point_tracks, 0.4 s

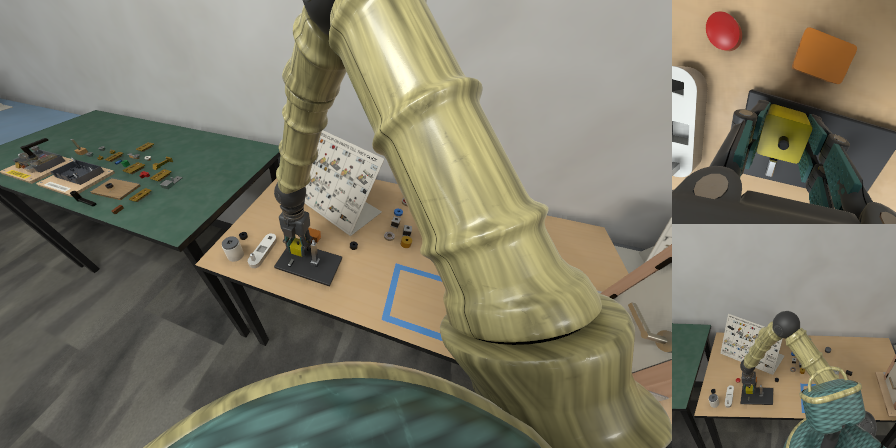R -128 74 857, -1 70 71, 93 26 -25, 43. Base. Head -16 45. Camera 699, 0 -71 -71
0: (293.8, 219.6, 0.772)
1: (289.3, 242.1, 0.865)
2: (306.0, 247.3, 0.850)
base: (0.000, 0.000, 0.000)
head: (-0.278, 0.786)

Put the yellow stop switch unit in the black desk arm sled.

0: (293.9, 219.8, 0.773)
1: (287.9, 241.8, 0.868)
2: (307.7, 248.0, 0.849)
head: (-0.276, 0.786)
